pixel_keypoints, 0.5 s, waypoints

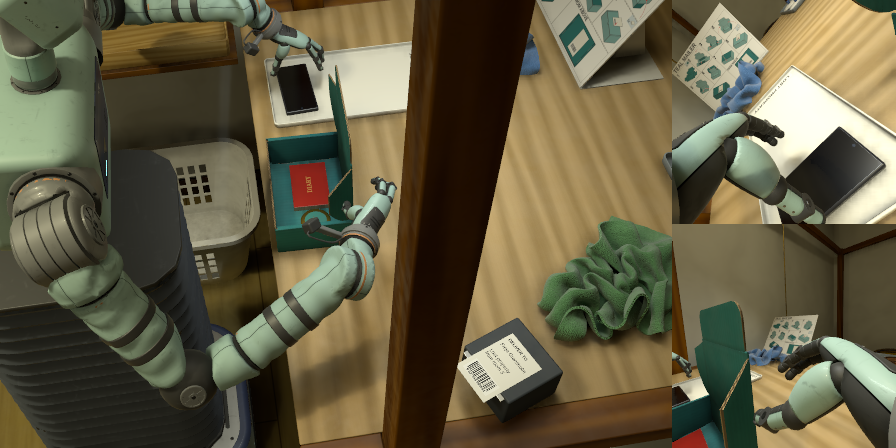R 45 -49 1437, -23 -32 92, 80 -60 -1, 48, tips 13 9 105, 18 70 105, 4 70 105. L -83 -329 1784, 1 61 79, -98 17 -12, 81, tips 13 10 103, 18 -89 104, 3 -89 105. Base. Camera 2082, -1 -61 -79

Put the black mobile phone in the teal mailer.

R545489500508475500542437500t500500500i500500499m500500500 L458231526438300525483289525t500500500m500500500 B500500500
